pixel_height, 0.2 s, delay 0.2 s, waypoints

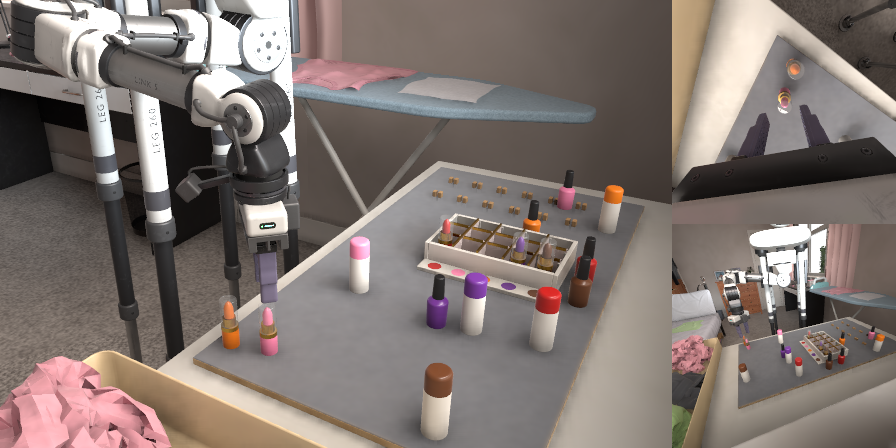R -90 419 707, 1 100 0, -24 0 97, 44. Base. Camera 540, 0 43 90, 100 0 0

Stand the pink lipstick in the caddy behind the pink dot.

R265296098500500499500 B500501500
